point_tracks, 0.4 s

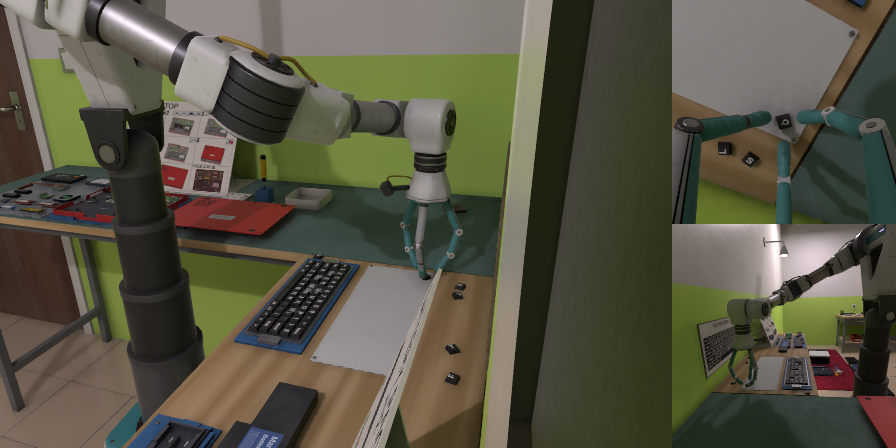R 180 87 998, 3 93 36, 40 -34 85, 33, tips 0 -23 199, 20 11 199, -20 12 199. Base. Camera 474, -3 -93 -37
0: (427.2, 210.0, 0.955)
1: (421.5, 272.2, 0.976)
2: (428.2, 261.1, 1.021)
3: (0.000, -0.023, 0.199)
4: (0.020, 0.011, 0.199)
5: (-0.020, 0.012, 0.199)
base: (0.000, 0.000, 0.000)

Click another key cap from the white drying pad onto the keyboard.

0: (427.6, 216.9, 0.960)
1: (422.9, 276.9, 0.987)
2: (427.6, 269.0, 1.019)
3: (0.000, -0.014, 0.198)
4: (0.012, 0.006, 0.198)
5: (-0.012, 0.007, 0.198)
